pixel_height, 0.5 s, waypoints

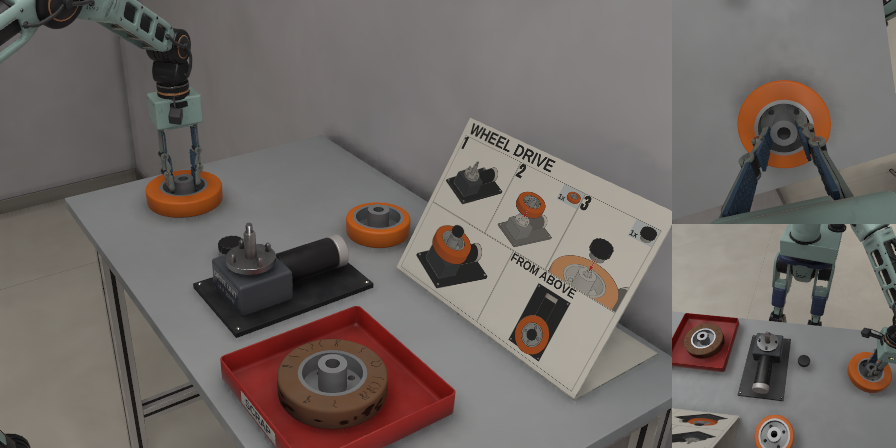R -319 721 1472, 1 100 0, -89 1 -46, 41. Base. Camera 779, 0 49 87, 100 0 0

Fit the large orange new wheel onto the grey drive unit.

R178122182500508500489 B500500500
